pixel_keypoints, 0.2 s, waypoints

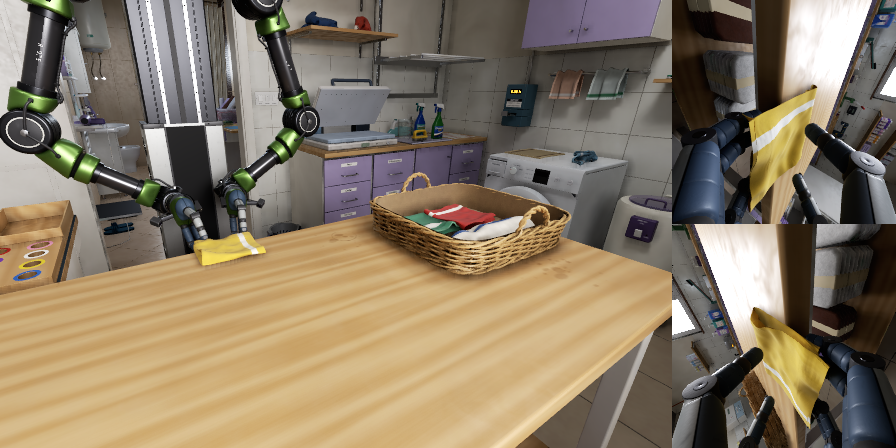R -342 47 891, 60 71 -38, -28 62 73, 45, tips 0 -32 146, 12 30 146, -12 30 147. L -254 27 940, 30 78 -55, 28 -62 -73, 46, tips 0 32 146, 12 -31 146, -12 -31 146. Base. Camera 1263, 0 -93 -36

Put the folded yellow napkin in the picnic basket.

R347476500367511497367536503t500499500i500501500m500501500 L400463500407501500405523500t500500500i500500500m500500500 B500500500
